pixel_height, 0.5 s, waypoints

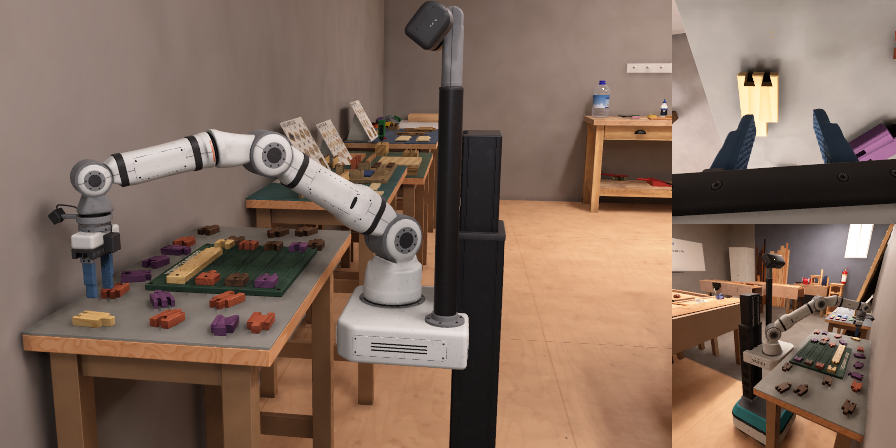R -479 436 1439, 1 100 1, 19 -1 98, 54. Base. Camera 505, 0 21 98, 100 0 0

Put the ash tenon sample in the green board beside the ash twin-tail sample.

R091293061499511501500
